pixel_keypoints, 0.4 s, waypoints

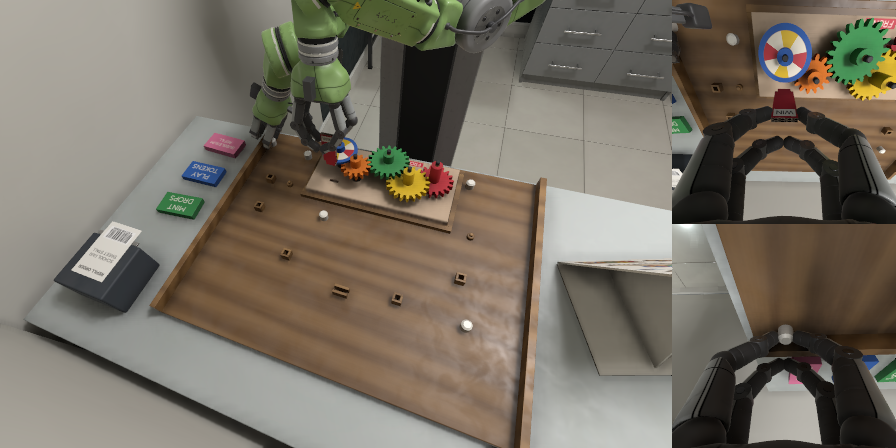R -172 -220 829, -31 39 87, -35 80 -48, 13, tips 18 -12 146, 18 17 146, -18 5 147, -18 -6 147. L -22 -151 617, 3 67 74, 93 25 -26, 23, tips 19 20 146, 18 -19 146, -18 -8 142, -18 7 142. Base. Camera 596, -9 -54 -84

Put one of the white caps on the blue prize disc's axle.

R437315500432363496428370504t500509497i500488496m500485493r500514493 L483289519495385519482380513t500491497i500513496m500500500r500499500 B500500500
